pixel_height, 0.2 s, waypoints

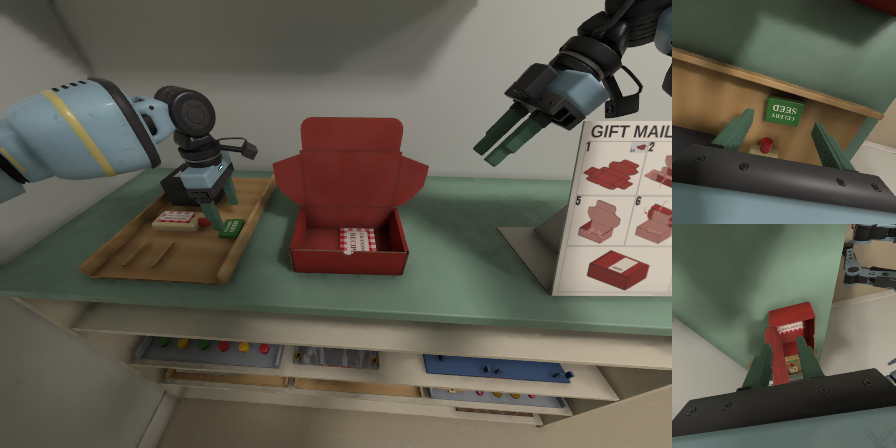R 251 156 365, -50 86 1, -4 -1 -100, 34. L -247 314 410, 1 100 0, 0 0 -100, 81. Base. Camera 379, 0 65 76, 100 0 0

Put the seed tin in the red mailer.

R488151224 L227217046500506500500 B500500500
